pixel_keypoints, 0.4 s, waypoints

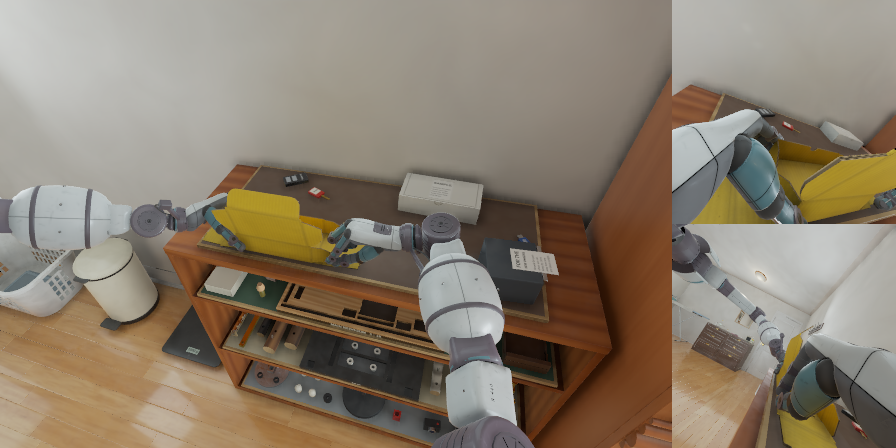R -6 81 897, -67 50 55, -72 -62 -31, 0, tips 20 46 153, 27 62 154, 9 54 88. L -223 4 1010, 87 47 12, -29 70 -65, 108, tips 21 16 150, 30 -117 157, 6 -109 156. Base. Camera 715, -5 -74 -68

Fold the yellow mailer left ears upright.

R528510514497551513489541511t501503499i500503500m500500501 L375469501406524507425479496t498480504i500511502m500517498 B500500500
